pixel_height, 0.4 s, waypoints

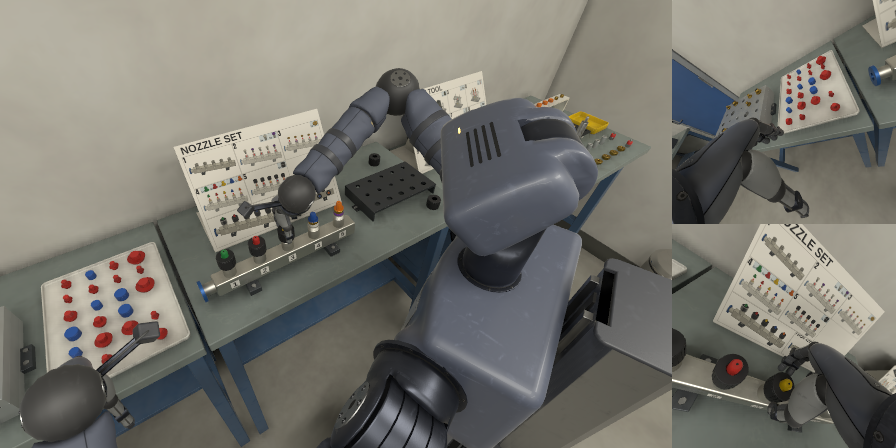R -122 635 626, 0 100 0, -35 0 94, 48, tips 15 15 124, 24 78 126, 6 79 126, -10 42 58, -21 39 53. L -361 594 207, 0 100 0, 83 0 -56, 96, tips 15 12 123, 21 -106 124, 4 -106 125, -13 -107 122, -28 -104 102. Base. Camera 761, 1 70 71, 100 -1 0

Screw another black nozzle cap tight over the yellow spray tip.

R285229126499400500501t500499500i499501500m500500500r500498507l500500506 L105397168500500500500 B500500500
